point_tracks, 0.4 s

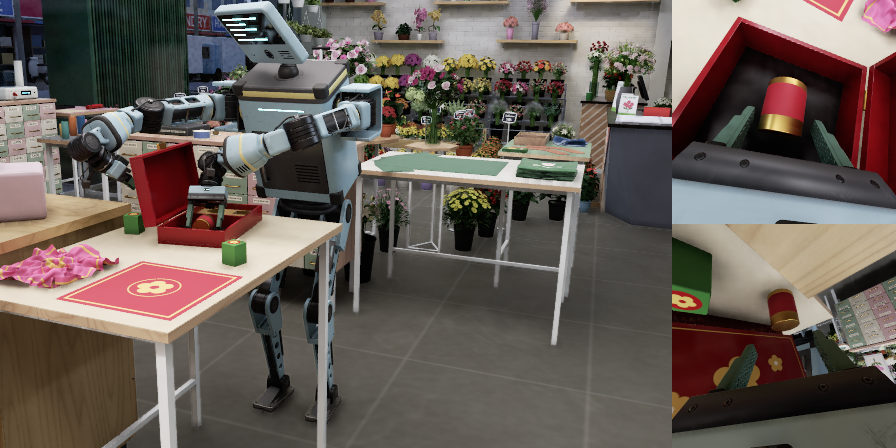R -614 -112 2040, 56 54 63, -63 -21 75, 79. L -392 2 1949, -4 89 -46, -100 -2 5, 79. Base. Camera 525, 2 -97 -25
0: (107.1, 164.1, 1.965)
1: (143.8, 189.8, 2.003)
2: (130.9, 184.4, 2.077)
10: (208.1, 188.7, 2.004)
11: (186.3, 223.2, 1.951)
12: (219.3, 224.0, 1.946)
base: (0.000, 0.000, 0.000)

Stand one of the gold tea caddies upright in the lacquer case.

0: (107.0, 164.0, 1.965)
1: (143.8, 189.7, 2.003)
2: (130.9, 184.3, 2.077)
10: (207.9, 188.4, 2.004)
11: (190.7, 222.9, 1.951)
12: (214.4, 223.5, 1.947)
